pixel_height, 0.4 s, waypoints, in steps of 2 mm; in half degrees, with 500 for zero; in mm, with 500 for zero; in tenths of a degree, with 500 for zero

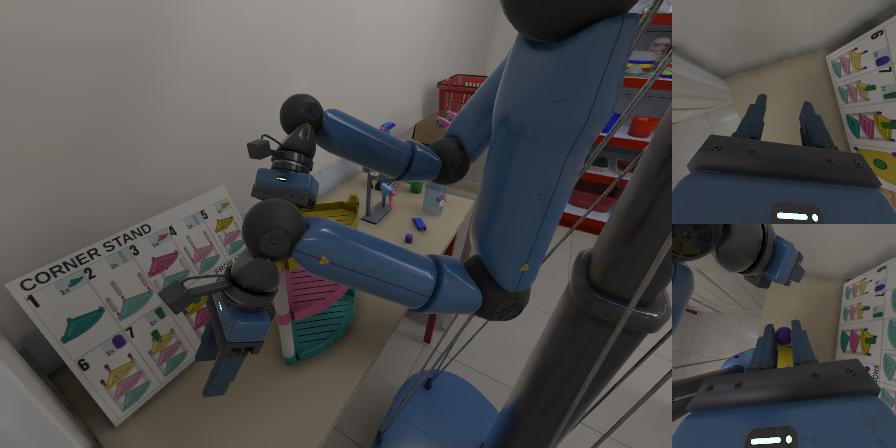R -102 312 412, -20 76 -62, -96 -1 29, 23. L -172 405 262, -44 86 -24, -49 0 87, 48. Base. Camera 1460, 0 54 84, 100 0 0

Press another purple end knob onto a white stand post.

R273250571502500498510 L209369527500500500500 B500500500
